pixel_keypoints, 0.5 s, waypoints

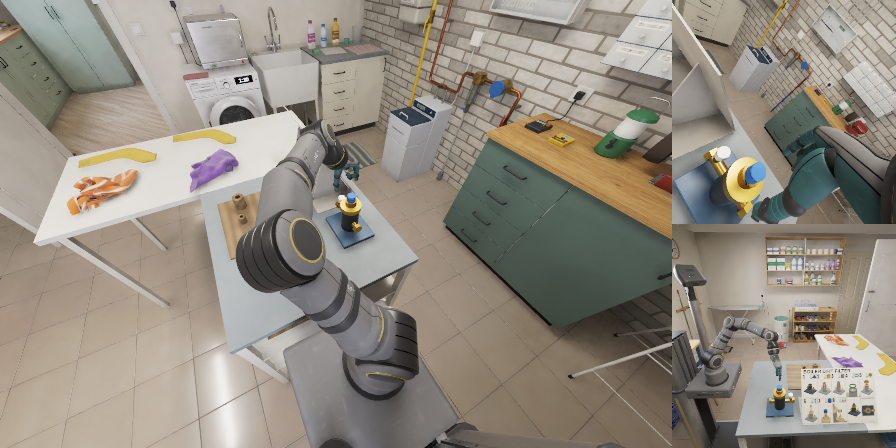R 34 -126 699, 0 64 77, 78 -47 40, 45, tips 13 0 104, 13 78 106, 5 36 62. Base. Head -26 50. Camera 694, 0 -64 -77

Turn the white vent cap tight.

done
